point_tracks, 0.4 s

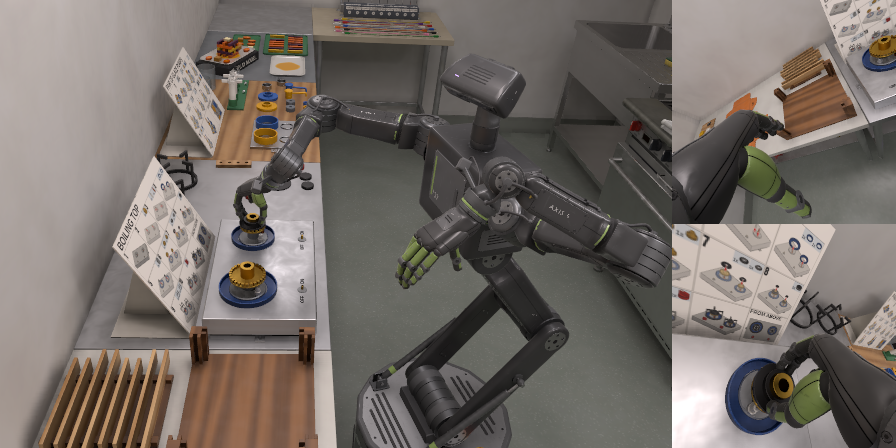R -229 -19 1691, -4 82 57, -87 -31 39, 42, tips 14 16 124, 24 72 125, 6 73 126, -10 43 56, -22 42 51. L 176 87 1172, -5 83 55, 95 -13 29, 96, tips 15 12 123, 21 -106 124, 4 -106 125, -13 -107 122, -28 -104 102. Base. Camera 1060, 5 -83 -55
0: (248.8, 177.9, 1.623)
1: (259.8, 219.7, 1.679)
2: (241.2, 212.6, 1.703)
3: (0.014, 0.016, 0.124)
4: (0.024, 0.072, 0.125)
5: (0.006, 0.073, 0.126)
6: (-0.010, 0.043, 0.056)
7: (-0.022, 0.042, 0.051)
10: (437.9, 215.7, 1.106)
11: (456.3, 264.7, 1.188)
12: (400.4, 274.0, 1.155)
13: (0.015, 0.012, 0.123)
14: (0.021, -0.106, 0.124)
15: (0.004, -0.106, 0.125)
16: (-0.013, -0.107, 0.122)
17: (-0.028, -0.104, 0.102)
base: (0.000, 0.000, 0.000)

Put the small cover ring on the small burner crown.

0: (248.8, 178.1, 1.623)
1: (262.0, 220.7, 1.676)
2: (239.1, 212.0, 1.706)
3: (0.014, 0.010, 0.124)
4: (0.024, 0.081, 0.125)
5: (0.006, 0.082, 0.126)
6: (-0.010, 0.041, 0.060)
7: (-0.021, 0.040, 0.054)
10: (438.0, 215.9, 1.105)
11: (456.3, 264.8, 1.188)
12: (400.4, 274.1, 1.155)
